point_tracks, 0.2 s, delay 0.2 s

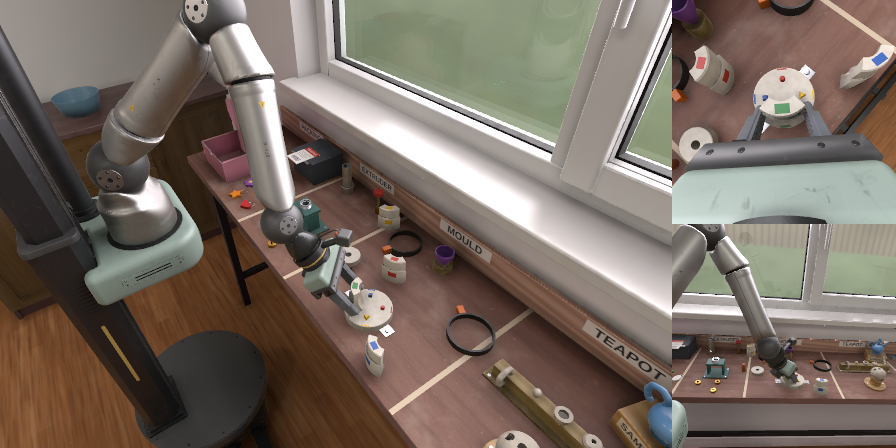R 37 149 839, 60 68 42, -19 63 -75, 55. Base. Camera 689, -5 -77 -63
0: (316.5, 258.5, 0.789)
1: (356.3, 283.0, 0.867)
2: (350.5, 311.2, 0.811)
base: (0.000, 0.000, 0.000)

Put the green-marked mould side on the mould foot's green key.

0: (316.6, 259.2, 0.791)
1: (356.9, 280.8, 0.875)
2: (349.9, 315.1, 0.807)
